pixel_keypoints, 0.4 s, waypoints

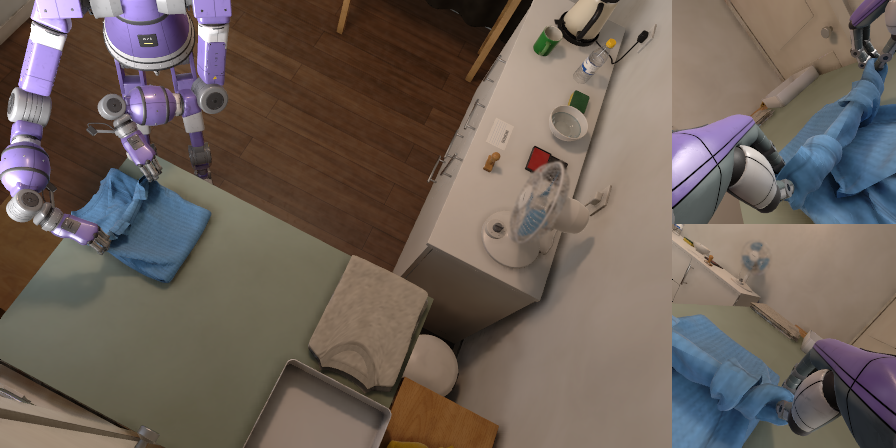R -660 53 1535, 17 48 86, 94 18 -28, 0, tips 15 48 120, 18 60 125, 4 57 124, -12 54 122. L -569 -146 1647, 6 62 78, -66 -56 50, 1, tips 15 -44 122, 17 -60 125, 3 -59 125, -13 -54 121. Base. Camera 2426, 16 -39 -91

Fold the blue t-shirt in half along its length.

R243496500264526500270528500t504520489i501480492m500494497r500500500 L299384500312425499313429501t504474486i503522491m501510495r500500500 B500500500
